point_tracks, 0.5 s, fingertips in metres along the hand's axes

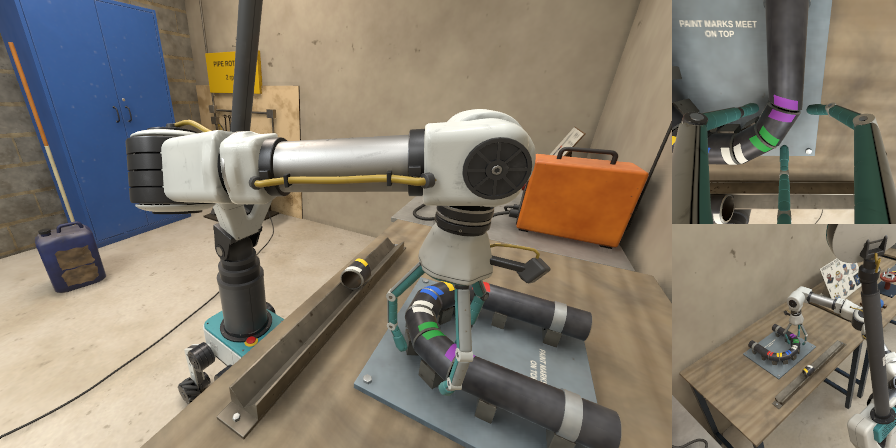R 140 189 429, -2 92 39, -87 17 -46, 82, tips 0 -50 199, 40 23 199, -39 23 199. Camera 392, 2 -92 -39
0: (448.0, 285.0, 0.383)
1: (458.4, 343.2, 0.453)
2: (406.5, 370.3, 0.406)
3 thumb: (0.000, -0.050, 0.199)
4 index: (0.040, 0.023, 0.199)
5 middle: (-0.039, 0.023, 0.199)

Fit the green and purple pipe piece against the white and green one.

0: (454.5, 238.0, 0.360)
1: (472.4, 303.4, 0.438)
2: (399.7, 335.9, 0.375)
3 thumb: (0.000, -0.067, 0.200)
4 index: (0.058, 0.033, 0.200)
5 middle: (-0.058, 0.033, 0.200)
